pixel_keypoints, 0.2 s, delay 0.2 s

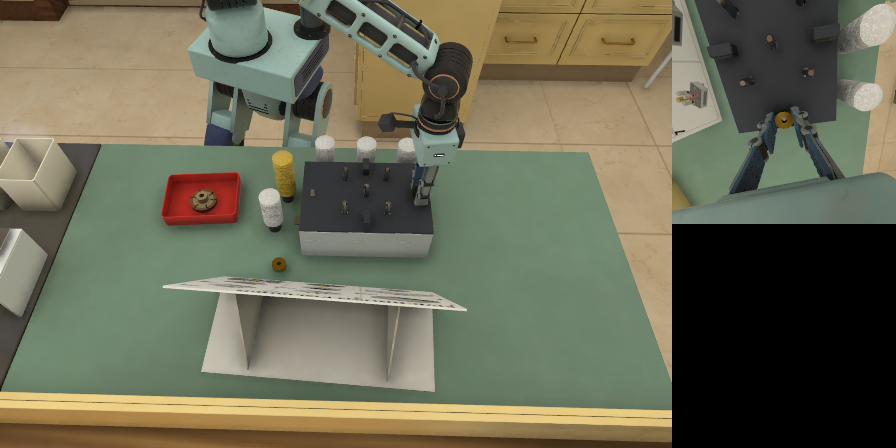R 167 -69 934, 0 56 83, -9 -83 56, 27. Camera 858, 0 -56 -83

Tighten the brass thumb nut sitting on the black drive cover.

R593385499579455505589439493
